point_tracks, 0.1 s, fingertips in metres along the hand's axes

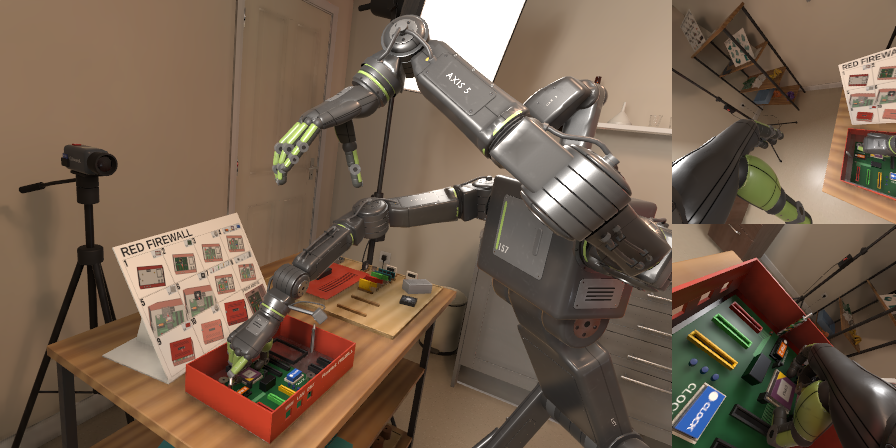R -189 327 879, -25 92 32, -52 15 -84, 27, tips 15 18 107, 16 75 107, 6 44 67, -10 42 60, -21 40 55. L -24 -70 618, -11 96 25, 97 4 25, 96, tips 15 12 123, 21 -106 124, 4 -106 125, -13 -107 122, -28 -104 102. Base. Camera 568, 11 -96 -25
0: (256.7, 329.5, 0.840)
1: (253.9, 371.4, 0.898)
2: (238.4, 381.7, 0.859)
3 thumb: (0.015, 0.018, 0.107)
4 index: (0.016, 0.075, 0.107)
5 middle: (0.006, 0.044, 0.067)
6 ring: (-0.010, 0.042, 0.060)
7 little: (-0.021, 0.040, 0.055)
10: (327.1, 93.0, 0.588)
11: (356.0, 179.0, 0.632)
12: (280.4, 173.7, 0.603)
13 thumb: (0.015, 0.012, 0.123)
14 index: (0.021, -0.106, 0.124)
15 middle: (0.004, -0.106, 0.125)
16 ring: (-0.013, -0.107, 0.122)
17 little: (-0.028, -0.104, 0.102)
base: (0.000, 0.000, 0.000)

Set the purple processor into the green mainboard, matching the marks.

0: (256.9, 326.2, 0.839)
1: (254.1, 368.3, 0.898)
2: (238.3, 378.7, 0.857)
3 thumb: (0.016, 0.017, 0.107)
4 index: (0.016, 0.076, 0.107)
10: (327.3, 92.9, 0.588)
11: (356.1, 178.9, 0.633)
12: (280.5, 173.5, 0.603)
